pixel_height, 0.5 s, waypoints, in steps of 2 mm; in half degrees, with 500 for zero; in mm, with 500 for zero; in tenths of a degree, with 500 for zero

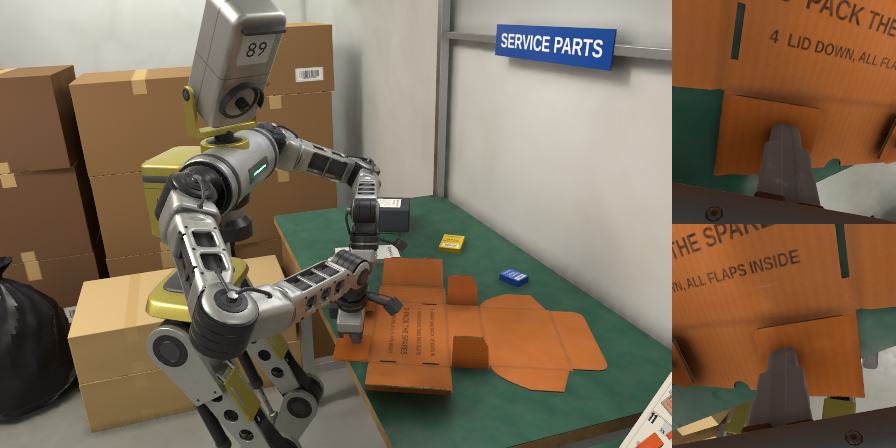R 17 642 985, 6 93 37, -14 38 -92, 0. L 40 643 1131, -5 93 -37, -14 -37 -92, 0. Base. Camera 1469, -1 37 93, 100 4 0

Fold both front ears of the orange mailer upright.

R353331428505500500500 L364283428494500501500
